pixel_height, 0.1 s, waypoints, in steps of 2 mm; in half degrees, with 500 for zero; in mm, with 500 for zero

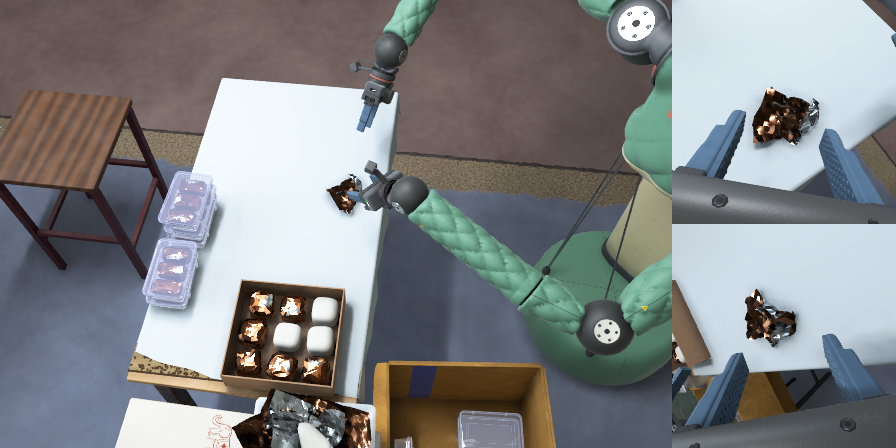R 24 1412 1203, -34 77 -54, 26 63 73, 66. L 15 1399 987, -50 64 58, 76 0 65, 66. Camera 2294, -3 85 53, 100 4 0

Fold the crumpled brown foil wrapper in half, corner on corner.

done
